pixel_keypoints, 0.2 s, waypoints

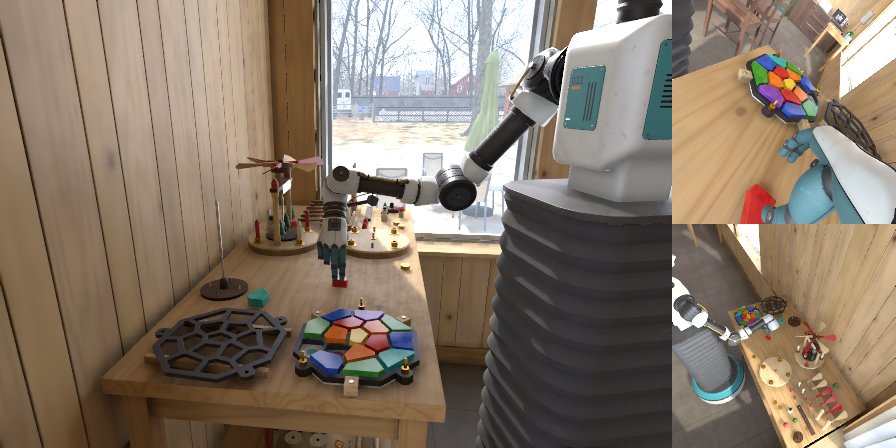R 9 121 1102, 1 96 29, -7 29 -95, 62, tips 15 8 124, 24 85 125, 6 85 126, -10 40 66, -21 39 59. Base. Camera 489, 0 -96 -29

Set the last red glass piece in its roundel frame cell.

R502498526504553524500571526t500500500i500500500m500500500r500500500l501500500 B500500500
